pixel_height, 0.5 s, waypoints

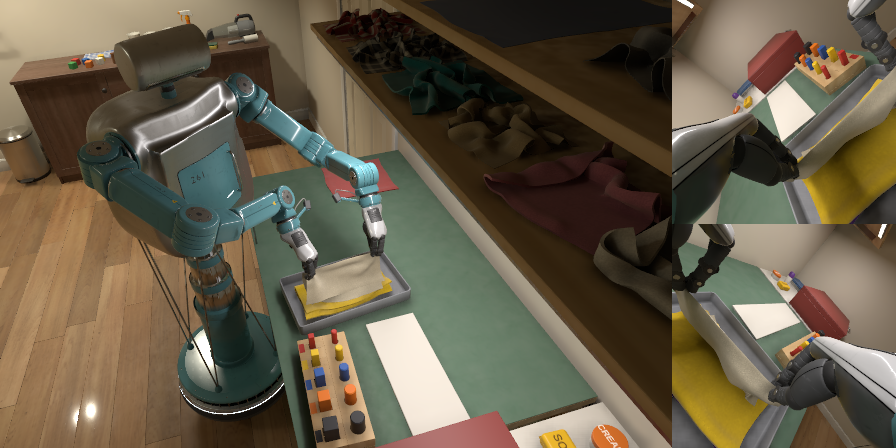R -129 908 978, 0 100 0, 53 0 -85, 0, tips 16 36 125, 22 49 125, 7 48 126. L 57 908 1057, 0 100 0, -34 0 94, 0, tips 15 -36 125, 21 -48 125, 8 -49 127. Base. Camera 1033, -4 60 80, 100 6 0

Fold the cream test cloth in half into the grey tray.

R309265170500500500500t502530487i497482491m498490494 L377244170t503469487i498517492m496512494 B500500500
